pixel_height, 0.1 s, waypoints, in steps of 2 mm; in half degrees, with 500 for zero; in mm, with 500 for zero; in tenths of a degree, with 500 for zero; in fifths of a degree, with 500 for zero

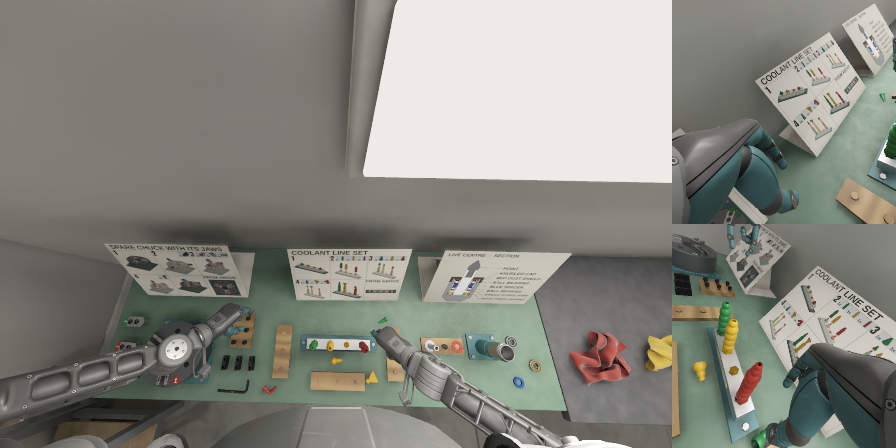R 152 847 -100, -4 99 -12, -62 7 78, 34, tips 15 13 124, 15 80 126, 6 44 74, -10 40 66. L -293 792 -30, 18 98 -11, -47 -1 -88, 18, tips 15 -23 124, 15 -70 126, 6 -43 74, -10 -41 66. Base. Head 0 69. Camera 1817, 0 93 36, 100 0 0

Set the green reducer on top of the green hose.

R387337462490535504499t500500500i500501500m500500500r500500500 L245320513500500500501t500500500i500500500m500500500r500500500 B500500500 E499500
